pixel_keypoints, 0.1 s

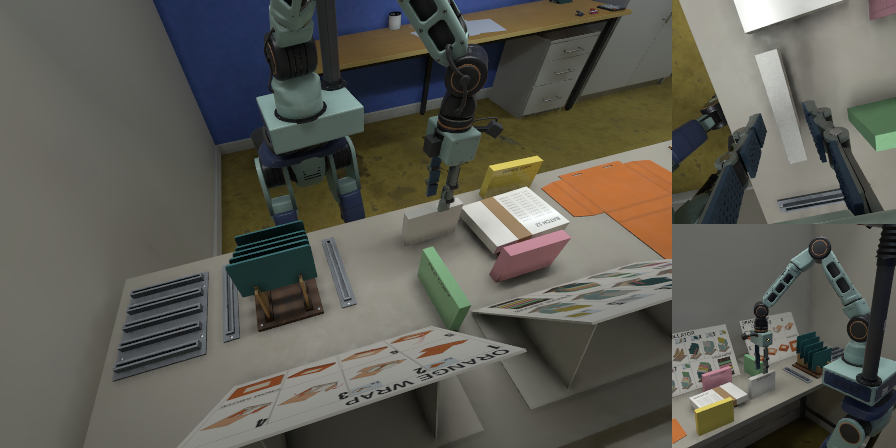R 240 -67 708, 8 68 73, 29 69 -67, 46. Base. Camera 638, -8 -68 -73

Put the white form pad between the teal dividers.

R609396508592447507607472508 B500500500
